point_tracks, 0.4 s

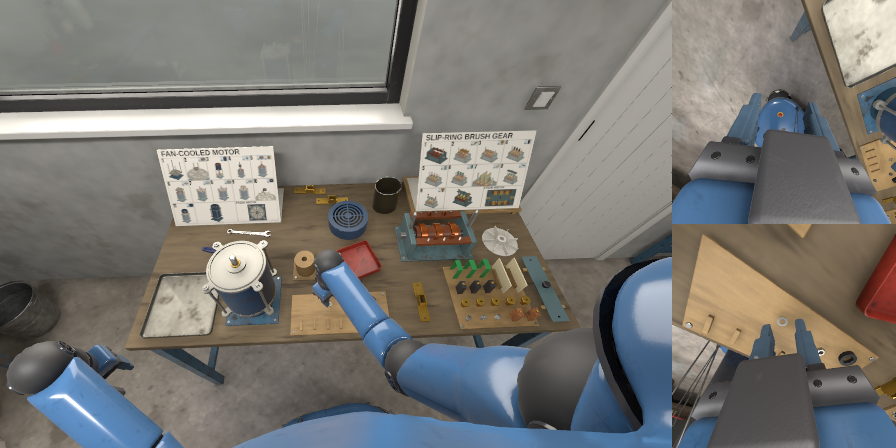R -21 239 952, -1 61 79, 68 -58 45, 30. L -498 342 656, -14 52 84, 58 -64 49, 58. Base. Head -13 53. Camera 953, 0 -60 -80
0: (328.2, 280.3, 0.857)
1: (323.1, 302.5, 0.941)
2: (333.7, 291.9, 0.963)
10: (79.5, 371.8, 0.555)
11: (127.5, 361.5, 0.675)
12: (94.0, 393.0, 0.637)
base: (0.000, 0.000, 0.000)
head: (-0.220, 0.921)

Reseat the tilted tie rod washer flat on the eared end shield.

0: (328.4, 280.6, 0.852)
1: (323.3, 302.9, 0.936)
2: (333.9, 292.2, 0.958)
10: (79.4, 371.9, 0.554)
11: (127.4, 361.6, 0.675)
12: (94.0, 393.1, 0.636)
head: (-0.218, 0.920)
